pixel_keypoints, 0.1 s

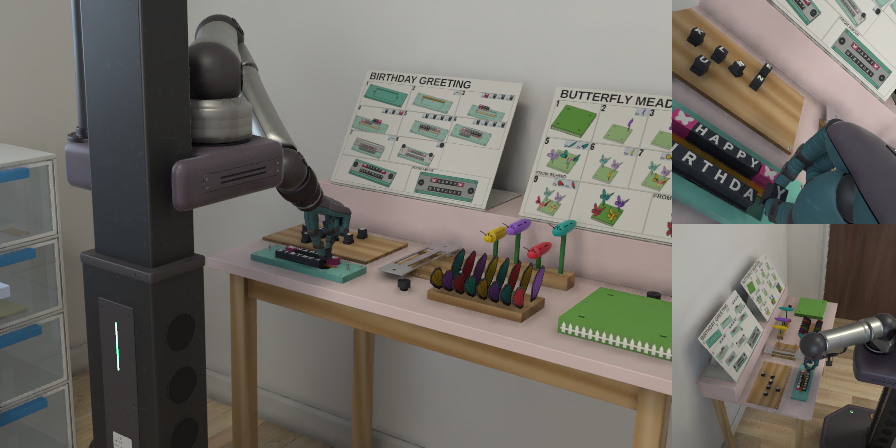R -21 48 1804, 7 92 38, 60 -34 72, 3, tips 15 34 125, 16 58 125, 7 45 63, -10 42 56, -22 42 51. Base. Camera 589, 2 -96 -27

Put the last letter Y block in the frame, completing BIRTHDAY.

R485458502487543502492538500t501512497i502489496m500499500r500500500l501499501 B500500500
